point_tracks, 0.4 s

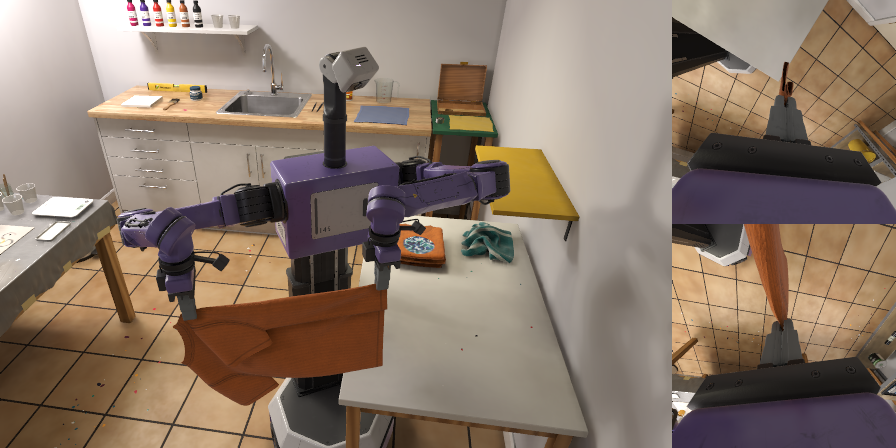R -318 192 1000, 1 85 53, 22 51 -83, 4. L 107 139 1084, 1 85 53, 22 52 -83, 4. Base. Camera 1094, 0 -85 -53
0: (178.2, 267.0, 0.937)
1: (188.8, 307.5, 1.010)
2: (188.3, 314.9, 0.990)
10: (383.2, 239.6, 1.020)
11: (382.1, 285.0, 1.074)
12: (379.1, 278.7, 1.094)
base: (0.000, 0.000, 0.000)

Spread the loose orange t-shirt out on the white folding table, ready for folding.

0: (178.6, 267.1, 0.936)
1: (189.0, 308.2, 1.008)
2: (188.6, 314.5, 0.991)
10: (383.6, 239.8, 1.020)
11: (382.3, 284.7, 1.076)
12: (379.7, 279.3, 1.092)
base: (-0.043, 0.000, 0.001)
